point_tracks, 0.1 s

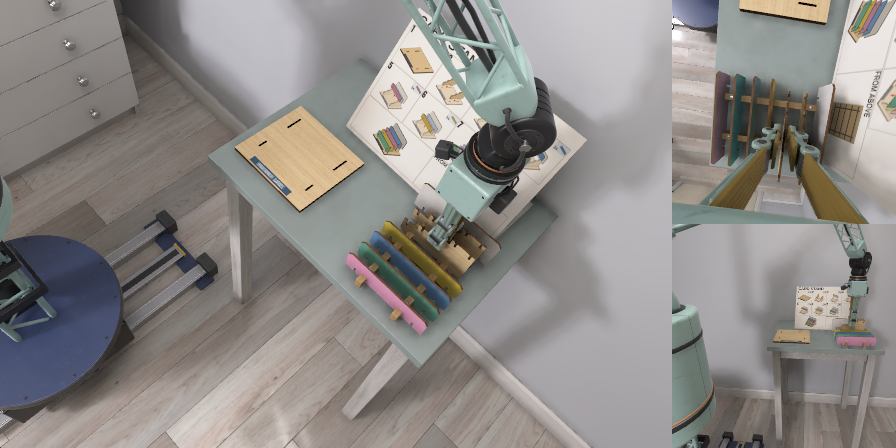R 203 21 1020, -15 49 86, 70 -56 44, 14. Base. Camera 947, 14 -50 -86
0: (463.1, 200.8, 0.917)
1: (435.6, 238.9, 1.013)
2: (446.4, 228.7, 1.028)
base: (0.000, 0.000, 0.000)

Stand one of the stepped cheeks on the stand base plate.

0: (461.6, 202.2, 0.922)
1: (434.6, 240.1, 1.017)
2: (445.4, 230.0, 1.032)
